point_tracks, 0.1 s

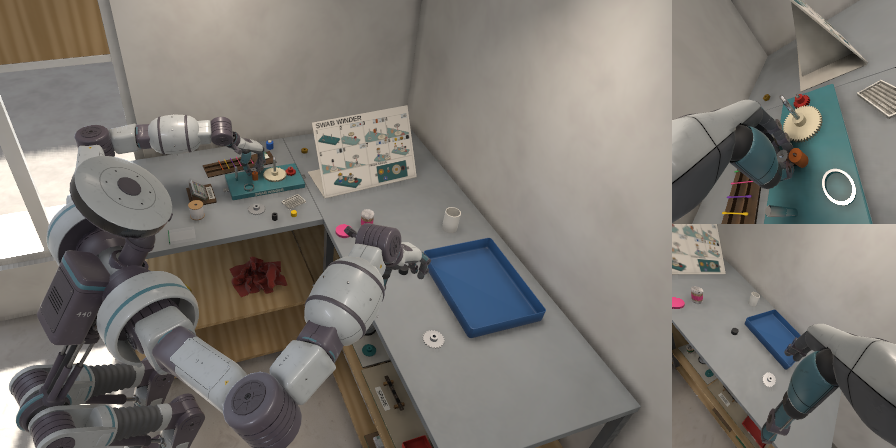R 163 153 1466, -4 75 66, 78 -39 49, 119, tips 21 -14 152, 30 130 154, 6 130 155. L -336 -220 2260, -4 74 67, -72 44 -53, 14, tips 21 -39 152, 34 -74 154, 9 -74 154. Base. Camera 1387, 4 -75 -66
0: (402.4, 248.0, 1.387)
1: (377.4, 292.7, 1.432)
2: (415.5, 269.5, 1.500)
3: (0.021, -0.014, 0.152)
4: (0.030, 0.130, 0.154)
5: (0.006, 0.130, 0.155)
10: (250.7, 144.2, 2.179)
11: (249.0, 170.5, 2.251)
12: (255.8, 167.2, 2.269)
13: (0.021, -0.039, 0.152)
14: (0.034, -0.074, 0.154)
15: (0.009, -0.074, 0.154)
base: (0.000, 0.000, 0.000)

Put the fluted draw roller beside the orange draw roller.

10: (250.7, 144.6, 2.180)
11: (248.8, 170.9, 2.251)
12: (256.0, 167.4, 2.271)
13: (0.021, -0.038, 0.152)
14: (0.034, -0.075, 0.154)
15: (0.009, -0.075, 0.154)
